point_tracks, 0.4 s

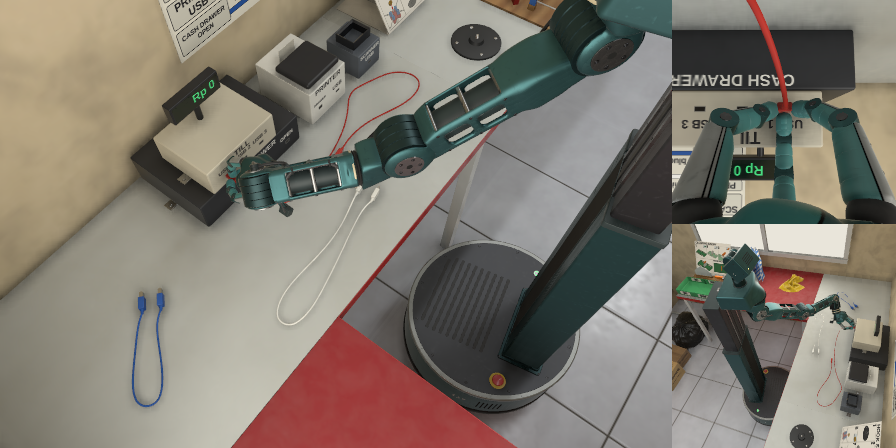R -221 -107 1217, -61 -12 78, -78 24 -57, 8, tips 0 -16 152, 16 9 152, -2 1 150. Base. Camera 1918, -3 -50 -87
0: (261.2, 176.9, 1.123)
1: (239.1, 172.7, 1.225)
2: (227.8, 175.2, 1.209)
3: (0.000, -0.016, 0.152)
4: (0.016, 0.009, 0.152)
5: (-0.002, 0.001, 0.150)
base: (0.000, 0.000, 0.000)

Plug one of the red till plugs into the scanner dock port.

0: (262.4, 177.6, 1.122)
1: (238.6, 173.7, 1.222)
2: (230.4, 175.5, 1.210)
3: (0.000, -0.004, 0.146)
4: (-0.001, 0.000, 0.143)
5: (0.007, -0.004, 0.143)
